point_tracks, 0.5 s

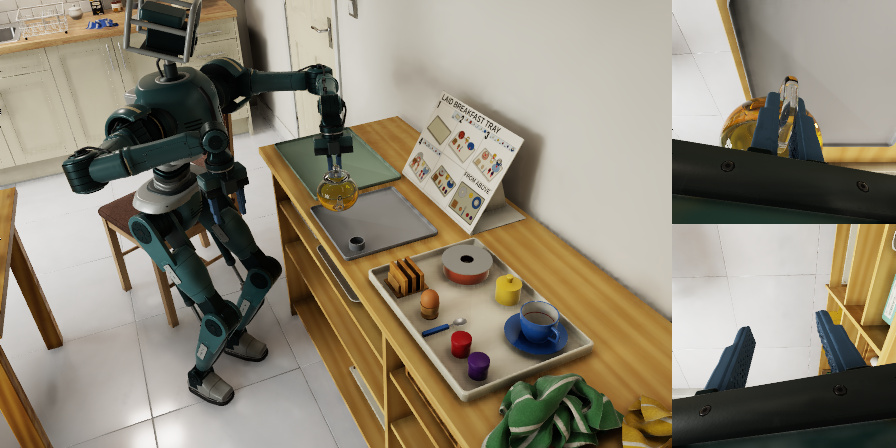R -264 -26 1477, 7 83 55, 83 -36 44, 58. L -1 -140 1748, 7 93 36, 100 -9 3, 10. Base. Camera 976, -6 -84 -55
0: (220.3, 170.1, 1.412)
1: (214.7, 218.3, 1.461)
2: (243.0, 207.3, 1.494)
10: (331.5, 135.4, 1.705)
11: (339.6, 175.1, 1.749)
12: (329.5, 176.0, 1.748)
base: (0.000, 0.000, 0.000)

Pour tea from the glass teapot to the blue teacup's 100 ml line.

0: (220.0, 169.9, 1.412)
1: (214.4, 218.1, 1.460)
2: (242.7, 207.1, 1.494)
10: (331.2, 134.4, 1.706)
11: (337.8, 174.3, 1.748)
12: (330.9, 175.0, 1.747)
base: (0.001, -0.002, 0.002)
